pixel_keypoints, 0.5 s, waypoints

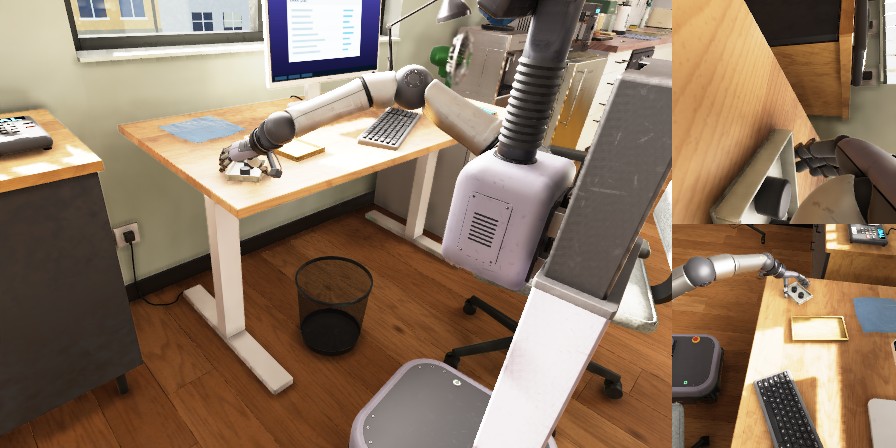R -230 -135 1072, -7 40 91, -99 -10 -3, 81, tips 14 -19 100, 19 98 100, 3 96 105, -11 102 97. Camera 1190, 6 -86 -50

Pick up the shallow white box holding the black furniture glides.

R402378500426422500392416500t496517504i500482506m500483502r500500500
